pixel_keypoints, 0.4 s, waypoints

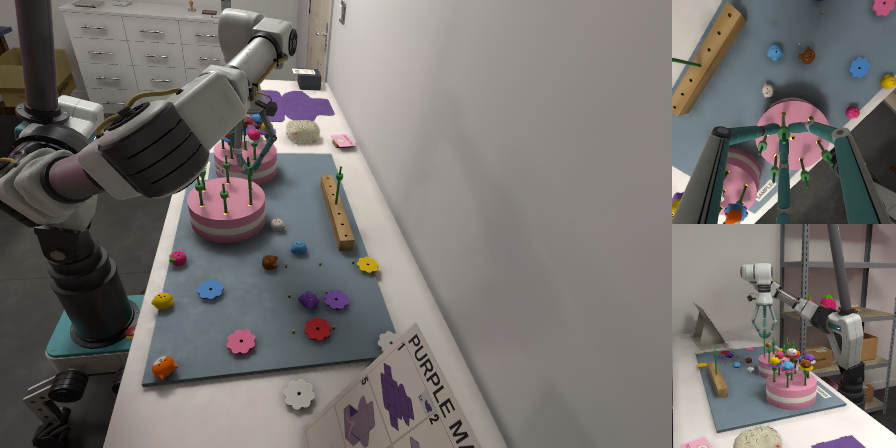R -209 -136 876, -11 78 62, -93 13 -33, 14, tips 0 -14 198, 12 6 199, -11 6 199. Base. Camera 652, 11 -78 -62

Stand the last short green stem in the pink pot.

R410351510416420506408421511t500515495i481488492m519488492 B500500500
